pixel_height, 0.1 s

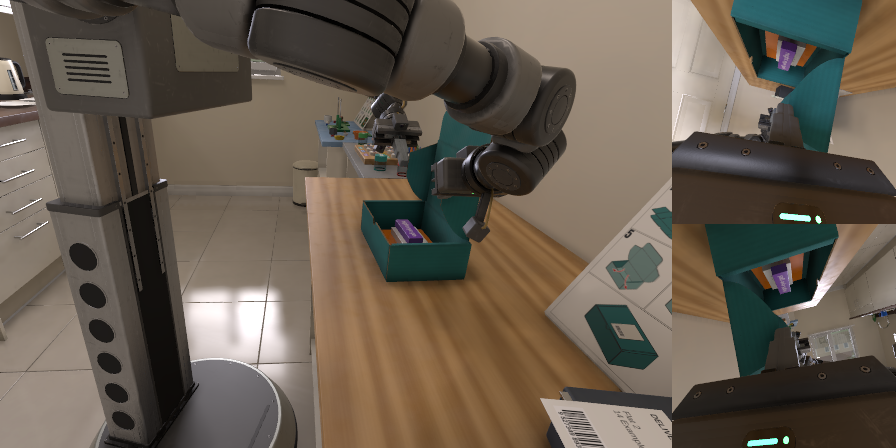R 198 190 615, -13 50 86, -99 -3 -13, 0. L 166 190 848, 10 50 -86, 99 3 13, 0. Base. Camera 366, 2 39 92, 100 -5 0

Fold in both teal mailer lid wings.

R444190178500500500500 L403159177500500500501 B500500500
